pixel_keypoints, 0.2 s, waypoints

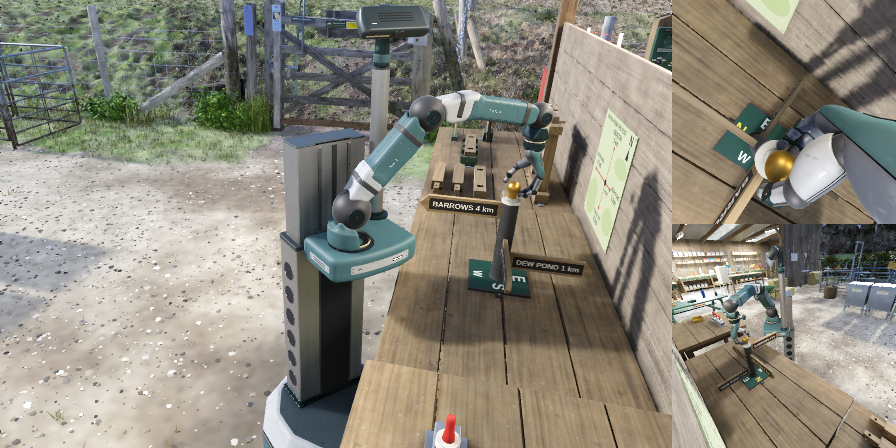R 568 -121 1583, -57 62 54, 74 67 2, 47, tips 16 16 125, 21 78 126, 4 77 125. Base. Camera 931, 1 -90 -44

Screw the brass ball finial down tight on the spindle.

R702397522667433492683451509t500500500i500500500m500501500 B500500500
